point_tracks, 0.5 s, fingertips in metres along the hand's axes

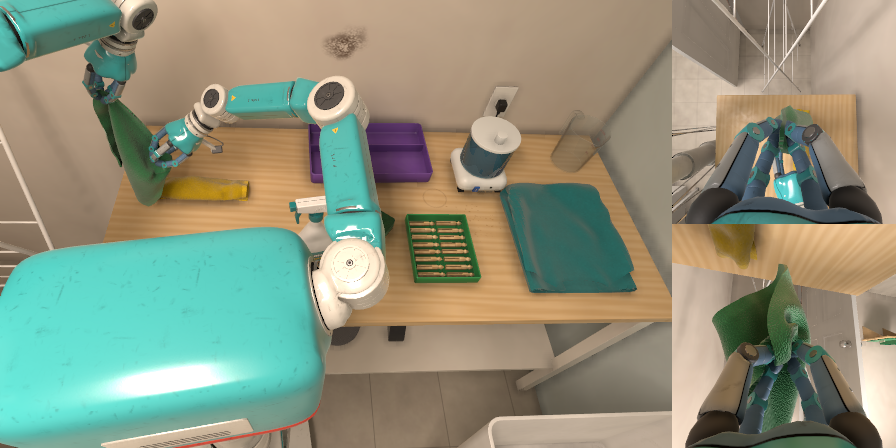R -416 -153 998, -80 49 34, -17 36 -92, 4, tips 0 -10 123, 9 0 123, 0 8 122, -8 0 123. L -457 -255 840, -56 48 68, -61 -79 5, 1, tips 0 5 124, 8 0 124, 0 -9 126, -8 0 127. Base. Camera 992, 7 -56 -83
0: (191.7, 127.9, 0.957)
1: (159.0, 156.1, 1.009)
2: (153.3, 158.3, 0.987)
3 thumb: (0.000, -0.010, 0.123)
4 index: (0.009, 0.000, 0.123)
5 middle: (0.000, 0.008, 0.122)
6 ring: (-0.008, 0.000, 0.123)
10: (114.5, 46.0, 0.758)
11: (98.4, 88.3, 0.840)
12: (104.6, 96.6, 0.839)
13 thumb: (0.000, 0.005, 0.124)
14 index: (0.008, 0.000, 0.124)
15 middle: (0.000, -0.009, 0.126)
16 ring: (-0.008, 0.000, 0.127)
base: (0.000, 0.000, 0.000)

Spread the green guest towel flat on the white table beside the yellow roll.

0: (194.9, 132.0, 0.968)
1: (168.1, 157.9, 1.042)
2: (151.2, 164.7, 0.976)
3 thumb: (0.000, -0.034, 0.124)
4 index: (0.034, 0.000, 0.123)
5 middle: (0.000, 0.034, 0.123)
6 ring: (-0.034, 0.000, 0.123)
10: (113.8, 44.6, 0.756)
11: (98.1, 87.5, 0.838)
12: (104.0, 95.4, 0.837)
13 thumb: (0.000, -0.024, 0.101)
14 index: (-0.028, 0.000, 0.089)
15 middle: (0.000, 0.034, 0.086)
16 ring: (0.034, 0.000, 0.085)
